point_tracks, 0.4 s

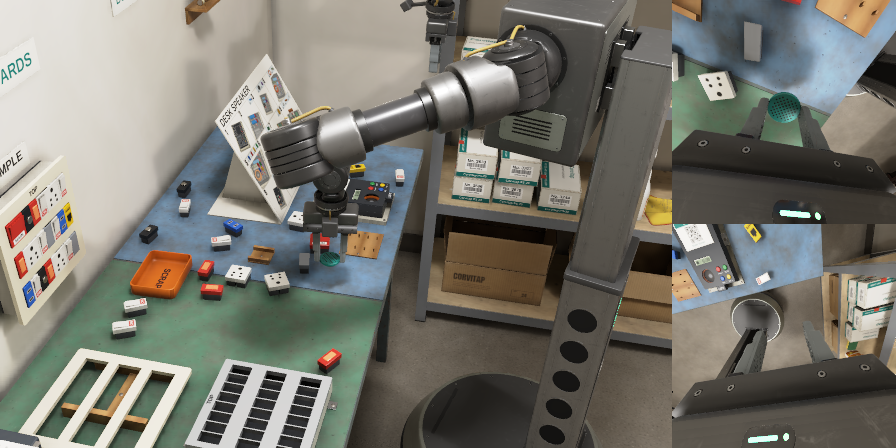R 246 -401 1871, -2 82 57, 22 -55 81, 52. L -13 66 1598, -2 83 56, 100 4 -3, 43. Base. Camera 1045, 2 -83 -56
0: (438.3, 14.5, 1.803)
1: (432.1, 67.3, 1.842)
2: (435.4, 56.5, 1.900)
10: (330.0, 206.8, 1.531)
11: (343.8, 254.8, 1.597)
12: (314.3, 253.5, 1.599)
base: (0.000, 0.000, 0.000)

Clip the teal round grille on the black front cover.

0: (438.4, 14.4, 1.804)
1: (432.2, 67.3, 1.843)
2: (435.5, 56.5, 1.900)
10: (346.4, 179.3, 1.615)
11: (356.7, 227.2, 1.677)
12: (333.8, 223.6, 1.688)
